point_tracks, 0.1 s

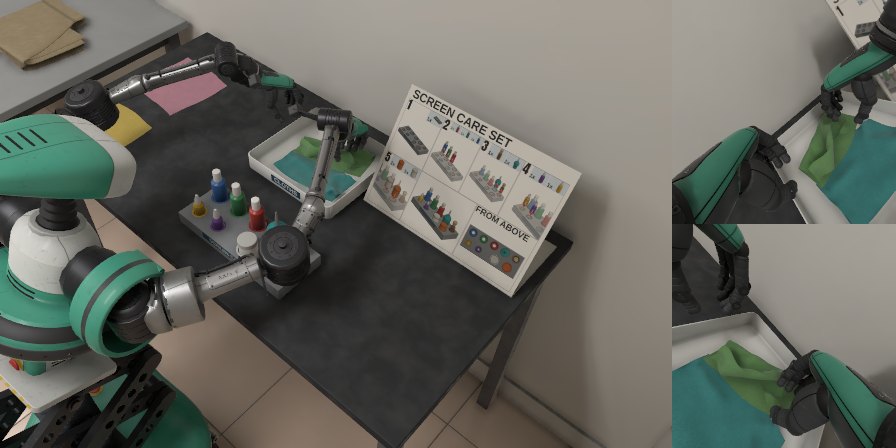R 13 -180 1570, -5 62 79, 37 -72 59, 27, tips 15 26 125, 21 68 126, 4 68 126, -13 69 122, -28 71 109. L -121 -275 1604, 17 73 66, -85 45 -28, 25, tips 15 -28 124, 21 -68 125, 4 -68 125, -13 -67 122, -27 -69 109. Base. Camera 1124, 1 -66 -75
0: (343.1, 113.5, 1.476)
1: (336.7, 156.3, 1.556)
2: (343.7, 143.8, 1.584)
3: (0.015, 0.026, 0.125)
4: (0.021, 0.068, 0.126)
5: (0.004, 0.068, 0.126)
6: (-0.013, 0.069, 0.122)
7: (-0.028, 0.071, 0.109)
10: (276.0, 71.7, 1.525)
11: (279.3, 117.6, 1.598)
12: (294.9, 110.3, 1.610)
13: (0.015, -0.028, 0.124)
14: (0.021, -0.068, 0.125)
15: (0.004, -0.068, 0.125)
16: (-0.013, -0.067, 0.122)
17: (-0.027, -0.069, 0.109)
base: (0.000, 0.000, 0.000)

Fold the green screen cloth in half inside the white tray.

0: (344.8, 114.6, 1.484)
1: (337.9, 156.8, 1.565)
2: (344.9, 144.4, 1.593)
5: (0.004, 0.068, 0.125)
6: (-0.013, 0.068, 0.122)
7: (-0.027, 0.071, 0.109)
10: (283.4, 77.3, 1.530)
11: (287.3, 122.5, 1.603)
12: (301.7, 115.6, 1.615)
13: (0.015, -0.031, 0.124)
14: (0.021, -0.065, 0.125)
15: (0.004, -0.067, 0.125)
